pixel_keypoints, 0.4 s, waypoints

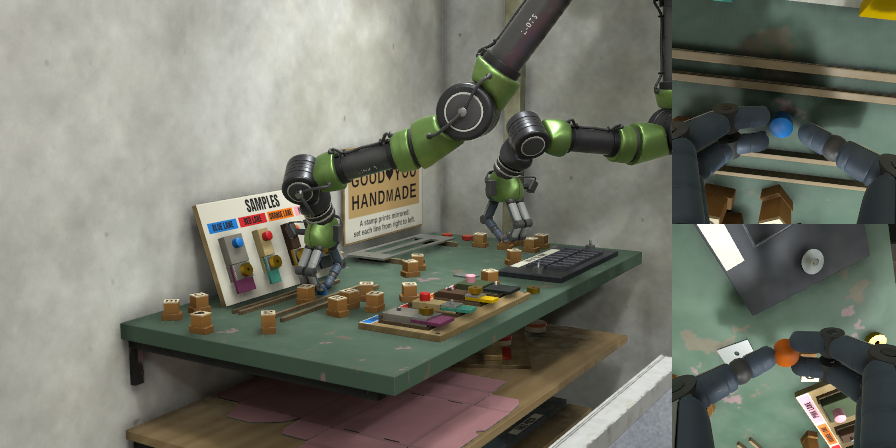R 355 38 2009, 4 99 11, 55 7 -83, 10, tips 0 -14 129, 12 13 130, -12 13 131. L -27 132 1909, -2 99 11, 57 -8 82, 21, tips 0 20 130, 12 -19 131, -12 -19 131. Base. Camera 435, -1 -99 -16

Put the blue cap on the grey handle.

R655445482649531478651533480t500504498i500495497m500495497 L486513500489601497481603504t500493500i500508500m500508500 B500500500
